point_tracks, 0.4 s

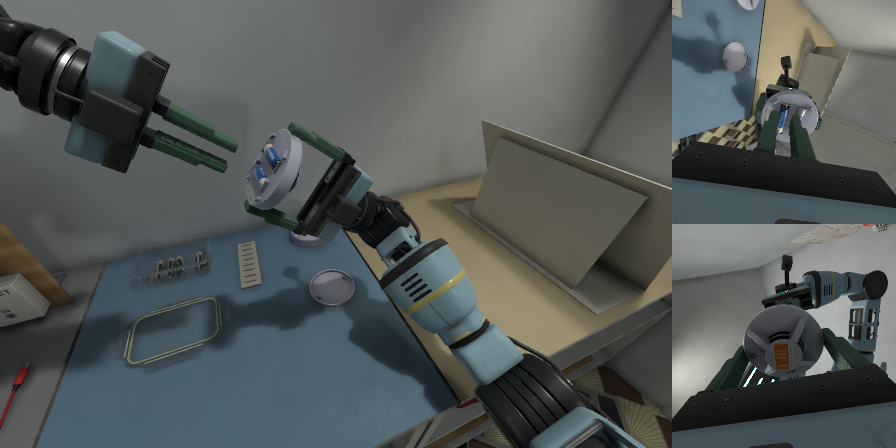R -73 -64 330, -72 -29 -62, -56 78 27, 99. L -134 -83 315, 75 31 59, 56 -77 -31, 17. Base. Camera 471, 0 -79 -61
0: (344.3, 204.2, 0.405)
1: (300.8, 128.1, 0.314)
2: (252.4, 209.7, 0.347)
10: (87.1, 90.1, 0.244)
11: (226.9, 137.7, 0.309)
12: (213.1, 165.1, 0.320)
base: (0.000, 0.000, 0.000)

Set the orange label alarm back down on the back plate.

0: (344.2, 204.8, 0.406)
1: (298.6, 132.8, 0.316)
2: (254.4, 207.3, 0.346)
10: (60.4, 78.3, 0.234)
11: (211.6, 127.6, 0.300)
12: (194.7, 161.9, 0.313)
